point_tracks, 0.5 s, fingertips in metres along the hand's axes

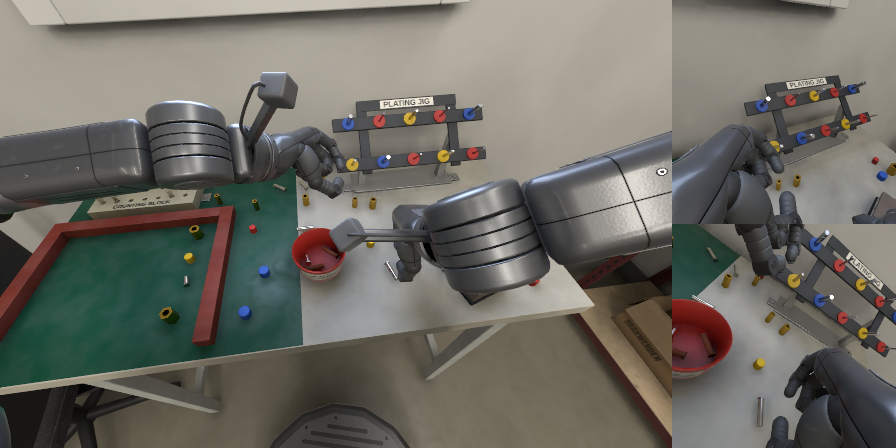R 101 55 415, 1 65 76, 3 -76 65, 12, tips 17 28 107, 17 66 108, 6 43 74, -10 40 66, -22 39 60. L 12 -72 416, 70 46 55, -6 80 -60, 11, tips 17 -29 106, 18 -66 108, 6 -44 74, -10 -40 66, -21 -39 60. Base. Camera 407, -2 -65 -76
0: (415.1, 204.9, 0.323)
1: (399.9, 266.3, 0.404)
2: (397.4, 249.4, 0.425)
3 thumb: (0.017, 0.028, 0.107)
4 index: (0.017, 0.066, 0.108)
5 middle: (0.006, 0.043, 0.074)
6 ring: (-0.010, 0.040, 0.066)
7 little: (-0.022, 0.039, 0.060)
10: (281.8, 128.3, 0.350)
11: (342.0, 185.0, 0.406)
12: (342.8, 171.5, 0.425)
13 thumb: (0.017, -0.029, 0.106)
14 index: (0.018, -0.066, 0.108)
15 middle: (0.006, -0.044, 0.074)
16 ring: (-0.010, -0.040, 0.066)
17 little: (-0.021, -0.039, 0.060)
base: (0.000, 0.000, 0.000)

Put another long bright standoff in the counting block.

0: (411.3, 221.9, 0.342)
1: (391.6, 275.3, 0.426)
2: (401.0, 262.1, 0.441)
5 middle: (0.006, 0.044, 0.074)
7 little: (-0.021, 0.039, 0.059)
10: (281.1, 128.1, 0.349)
11: (341.5, 184.8, 0.406)
12: (342.3, 171.3, 0.425)
13 thumb: (0.017, -0.028, 0.106)
17 little: (-0.021, -0.039, 0.059)
